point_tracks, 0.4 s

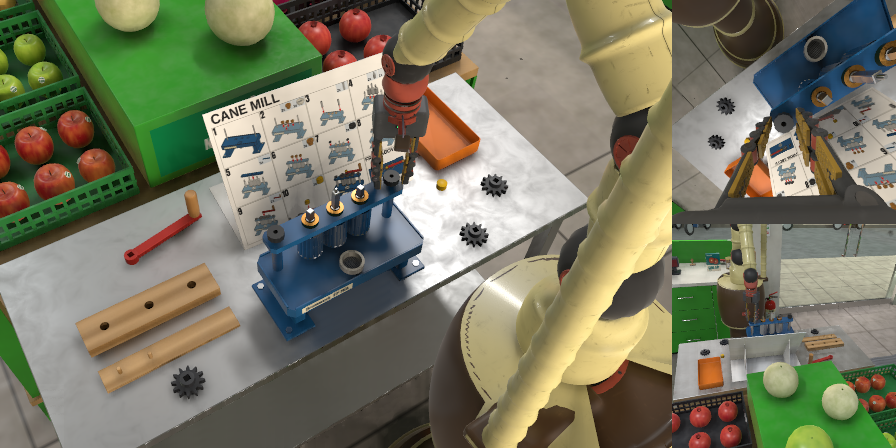R 105 -95 1337, -3 60 80, -100 -1 -3, 39. Base. Camera 1233, 3 -60 -80
0: (397.2, 127.4, 1.241)
1: (406.4, 172.9, 1.338)
2: (375.0, 172.5, 1.336)
base: (0.000, 0.000, 0.000)

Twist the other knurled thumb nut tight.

0: (397.1, 127.5, 1.242)
1: (399.3, 163.2, 1.353)
2: (382.6, 182.5, 1.323)
